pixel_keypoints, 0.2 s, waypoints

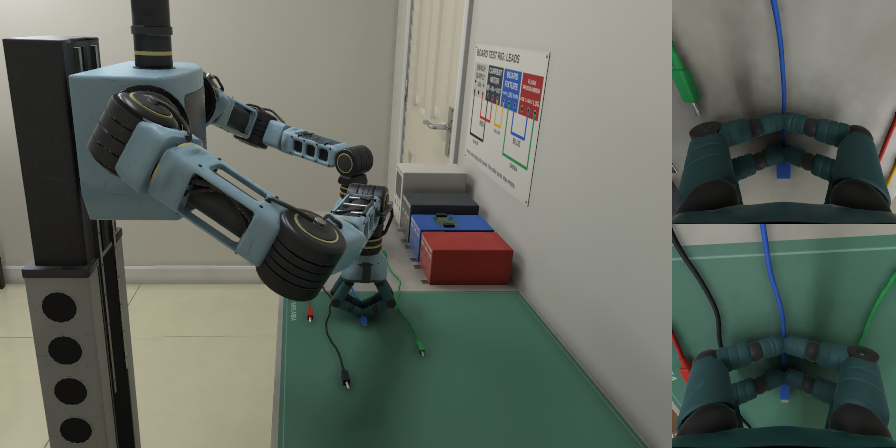R 48 172 1088, -3 95 33, 100 2 4, 0, tips 19 -6 109, 19 7 109, -19 6 108, -19 -6 108. L 34 65 1400, -3 94 33, -100 -2 -5, 0, tips 19 5 109, 19 -6 109, -19 -6 108, -19 6 108. Base. Camera 509, 3 -95 -33

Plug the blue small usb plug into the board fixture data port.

R528526492520616492531616492t500502499i500496497m500497498r500503498 L515451491510523492518524492t500486487i500519481m500517484r500483484 B500500500
